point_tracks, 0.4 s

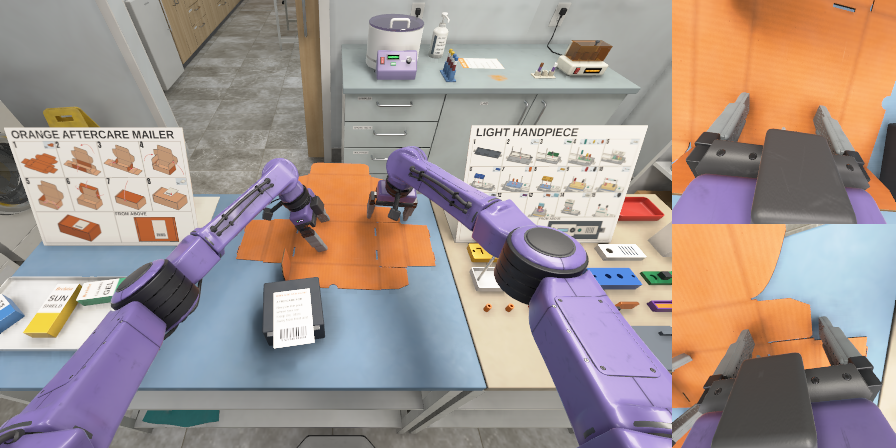R 148 -29 837, -6 50 87, 100 7 3, 94. L -37 22 795, 43 61 66, -5 75 -66, 94. Base. Head 0 49. Camera 630, 0 -66 -75
0: (396.6, 187.6, 0.733)
1: (366.8, 211.4, 0.836)
2: (406.2, 214.1, 0.839)
10: (299.0, 202.1, 0.716)
11: (319.8, 247.9, 0.758)
12: (323.0, 215.8, 0.833)
base: (0.000, 0.000, 0.000)
head: (0.001, 0.849)

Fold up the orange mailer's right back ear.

0: (391.7, 189.2, 0.742)
1: (362.8, 212.9, 0.844)
2: (401.8, 215.5, 0.847)
10: (299.7, 205.8, 0.725)
11: (320.1, 250.9, 0.768)
12: (323.2, 218.8, 0.843)
base: (0.000, 0.000, -0.001)
